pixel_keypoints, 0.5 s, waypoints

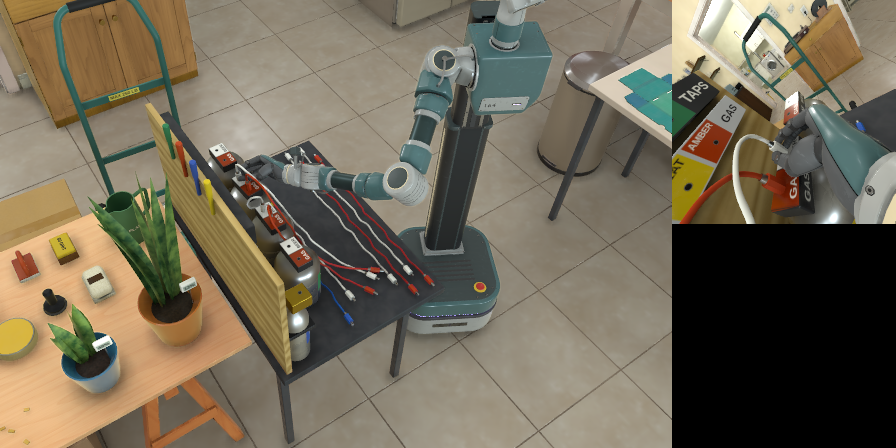R -285 -148 1957, -92 37 -9, -34 -68 65, 10, tips 17 30 124, 22 56 126, 6 55 123, -10 43 56, -22 42 51. Base. Camera 2334, 1 -64 -77

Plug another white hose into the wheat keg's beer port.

R442404499406432498404420501t500498500i503502500m500503500r499500500l501499501 B500500501
